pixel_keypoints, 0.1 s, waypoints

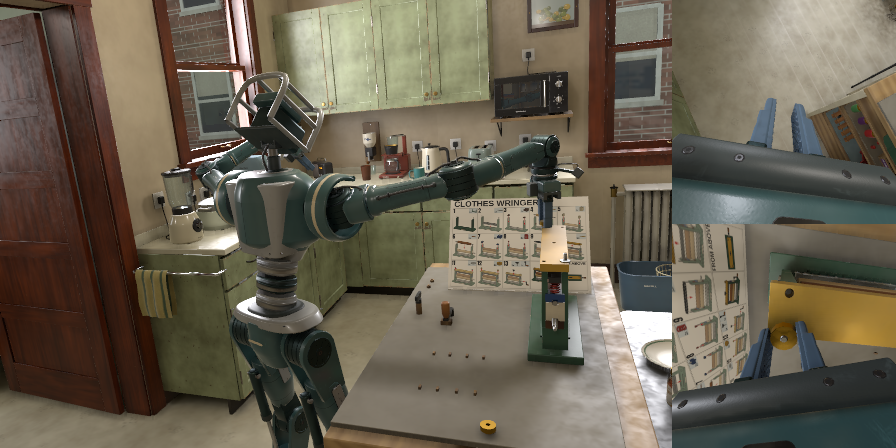R 578 -6 1487, 10 97 23, -2 23 -97, 29. L -106 -231 2177, 62 61 50, 53 15 -84, 20. Base. Camera 655, -10 -97 -23

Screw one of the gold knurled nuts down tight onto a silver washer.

R706431500705492497709497503 L454384500 B500500500
